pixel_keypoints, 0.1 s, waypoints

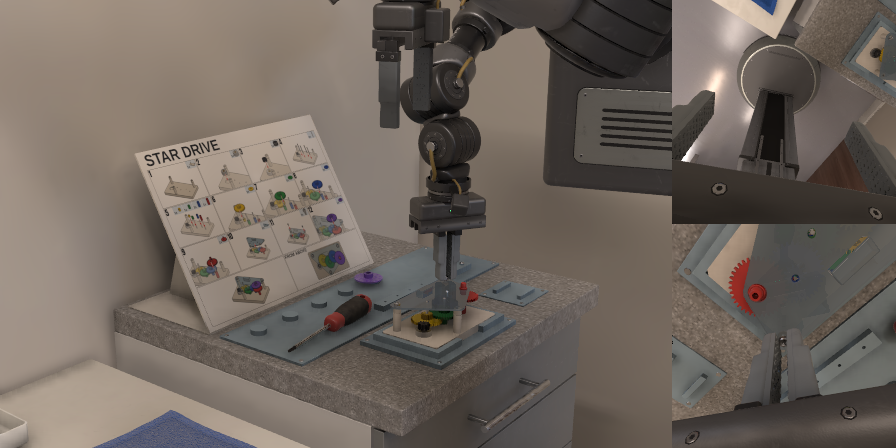R 174 75 1570, 0 96 29, -95 10 -31, 7. L 81 -133 1140, 0 96 29, 37 -27 89, 110. Camera 593, 0 -96 -29

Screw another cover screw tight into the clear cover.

R610460500614569495602568505 L571167500
